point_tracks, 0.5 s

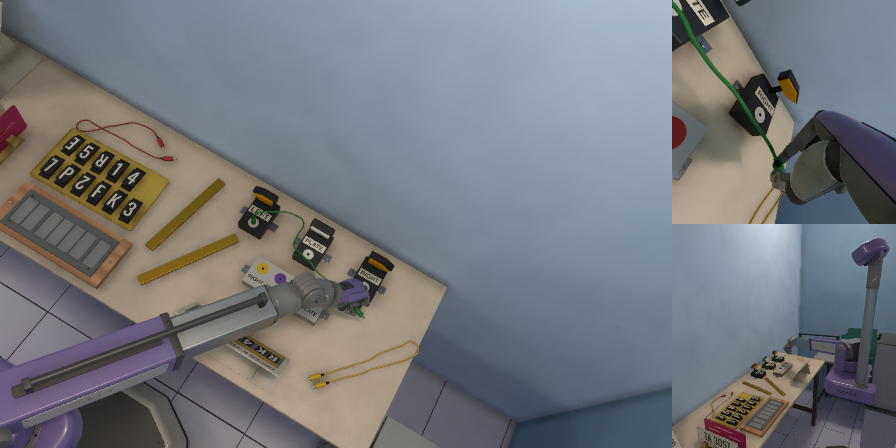R 50 220 1471, 24 71 66, 69 -61 40, 0, tips 14 38 122, 16 62 122, 7 32 71, -8 29 65, -17 31 57. Camera 1504, 15 -42 -90
0: (343.5, 277.8, 1.391)
1: (351.7, 310.1, 1.467)
2: (356.9, 305.0, 1.475)
3: (0.014, 0.038, 0.122)
4: (0.016, 0.062, 0.122)
5: (0.007, 0.032, 0.071)
6: (-0.008, 0.029, 0.065)
7: (-0.017, 0.031, 0.057)

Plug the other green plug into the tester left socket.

0: (344.1, 277.8, 1.387)
1: (351.7, 309.8, 1.464)
2: (356.9, 304.7, 1.472)
3: (0.015, 0.046, 0.119)
4: (0.017, 0.055, 0.121)
6: (-0.008, 0.029, 0.064)
7: (-0.016, 0.031, 0.058)
